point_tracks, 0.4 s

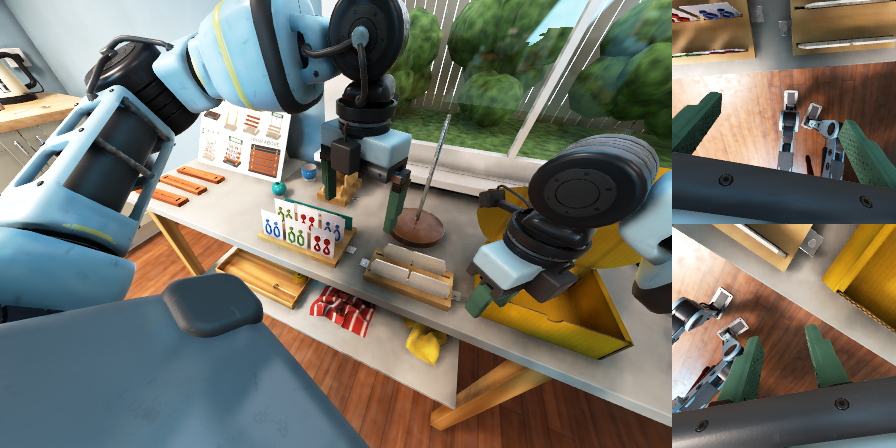R 229 118 338, 0 76 65, 94 -22 26, 40. L 35 -28 358, 0 75 66, 73 45 -51, 110. Base. Head 43 41. Camera 430, 0 -75 -66
0: (532.1, 246.7, 0.260)
1: (471.1, 307.9, 0.330)
2: (501.6, 295.4, 0.346)
10: (362.9, 127.7, 0.278)
11: (391.9, 223.7, 0.324)
12: (327.7, 190.1, 0.391)
base: (0.000, 0.000, 0.000)
head: (0.751, 0.720)

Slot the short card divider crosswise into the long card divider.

0: (532.0, 246.4, 0.260)
1: (471.0, 307.7, 0.331)
2: (501.6, 295.2, 0.346)
10: (363.2, 127.7, 0.279)
11: (392.1, 223.6, 0.325)
12: (327.9, 190.1, 0.391)
base: (0.067, -0.033, 0.206)
head: (0.749, 0.720)
